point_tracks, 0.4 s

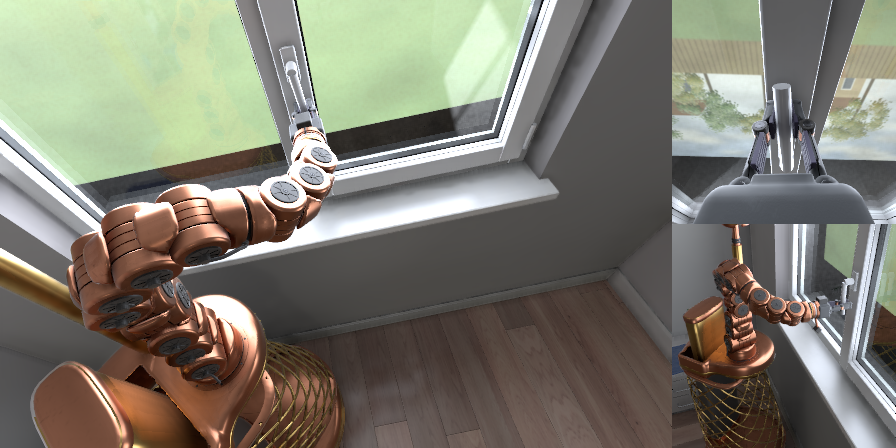R -76 -274 759, -15 -77 61, -97 24 6, 17. Camera 819, -13 -60 -79
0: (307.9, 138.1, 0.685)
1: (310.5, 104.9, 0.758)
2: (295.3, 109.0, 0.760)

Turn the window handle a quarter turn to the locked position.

0: (302.0, 139.5, 0.686)
1: (301.3, 107.9, 0.760)
2: (292.9, 109.1, 0.759)
